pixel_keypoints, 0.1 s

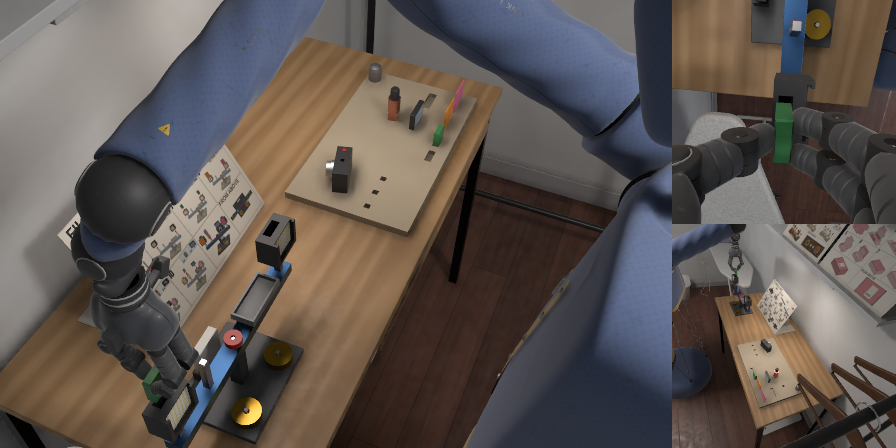R -247 201 989, 0 67 74, 93 28 -26, 8, tips 0 -17 176, 15 14 178, -15 14 178. Base. Camera 1156, 0 -68 -73

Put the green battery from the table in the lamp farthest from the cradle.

R302642504313716502325724504t500517492i500486494m500486494 B500500500
